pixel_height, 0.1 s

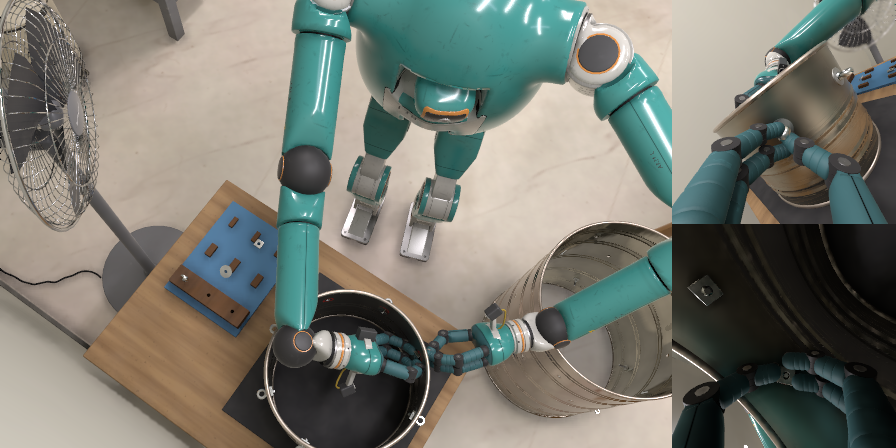R 191 1121 172, 92 40 -5, -29 74 61, 5, tips 0 -12 129, 12 7 130, -12 15 129. L 213 1125 182, -97 0 -22, -17 65 74, 0, tips 0 7 144, 12 -7 146, -12 2 143. Base. Camera 1253, 4 93 36, 100 -4 0

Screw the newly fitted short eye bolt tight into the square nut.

R417361131499501501497t500503499i500500500m500500500 L428356129467501491501t500478486i500521489m500511493 B500500500
